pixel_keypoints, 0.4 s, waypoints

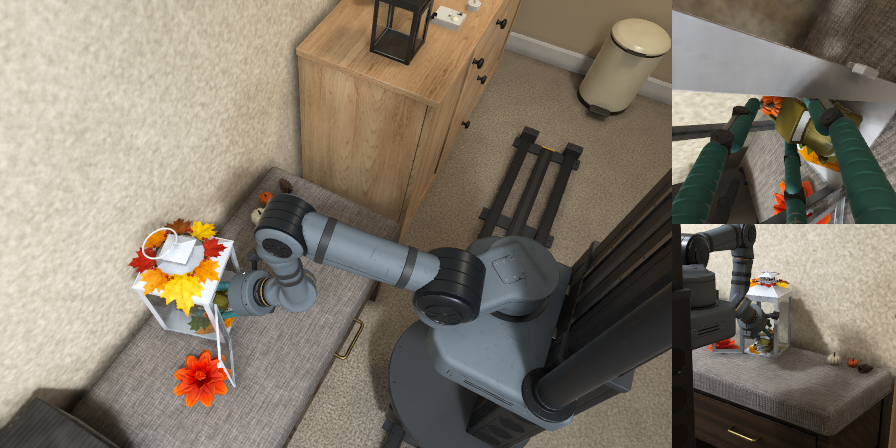R -324 176 1170, -83 13 55, 45 -42 79, 61. Base. Camera 1152, 3 -55 -83

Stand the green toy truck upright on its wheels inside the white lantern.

R401603500353622496378592504
